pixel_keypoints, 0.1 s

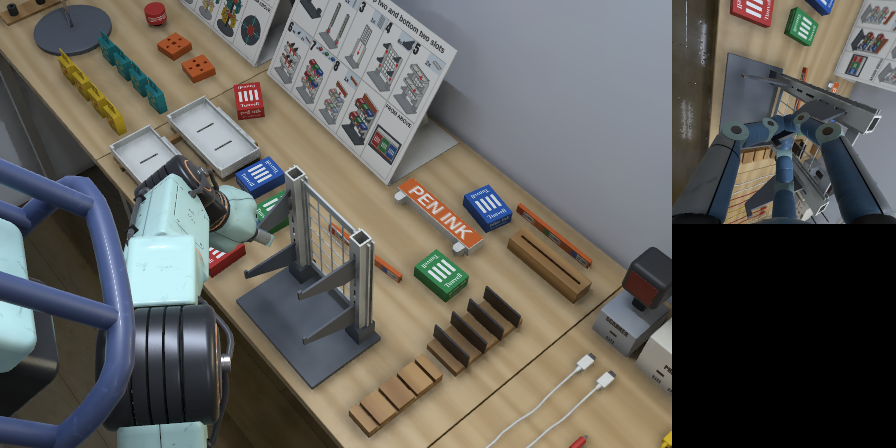R -125 12 1228, 29 19 94, 82 -56 -14, 0, tips 0 -6 145, 5 2 145, -9 6 146. Base. Camera 2062, -1 -62 -79

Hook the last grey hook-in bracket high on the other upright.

R385488498402529501436494496t500529477i465480462m536478464 B500500500
